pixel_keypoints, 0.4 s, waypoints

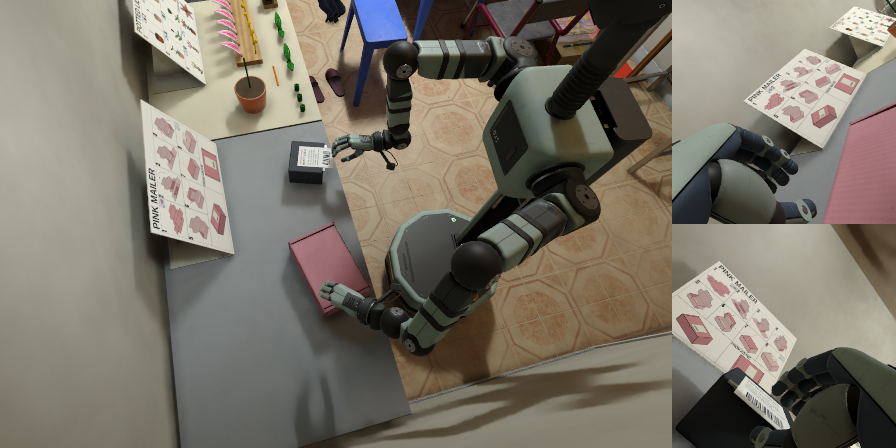R 11 -217 1272, -73 43 53, -67 -33 -66, 30, tips 12 18 104, 18 61 105, 3 61 105, -10 61 102. L -9 175 1033, -42 4 91, 79 50 34, 24, tips 12 -21 104, 18 -58 105, 4 -57 105, -11 -58 102. Base. Camera 1161, 4 -41 -91

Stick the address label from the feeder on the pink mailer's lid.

R521370505499404505488394505t500500500i500500500m500500500r500500500 L516606500503604501488591498t500499500i500501500m499501501r501500500
